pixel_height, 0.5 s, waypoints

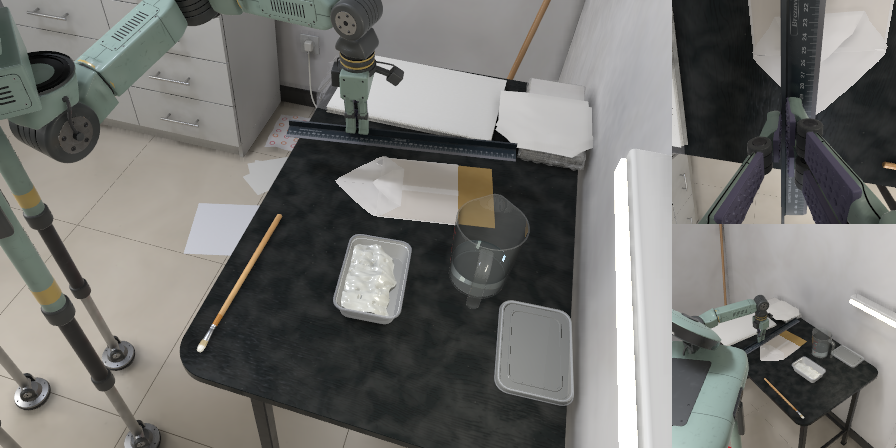R 48 703 927, 4 100 8, -19 8 -98, 3. Camera 828, 0 73 68, 100 -1 0

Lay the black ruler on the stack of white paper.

R361156066494494504497
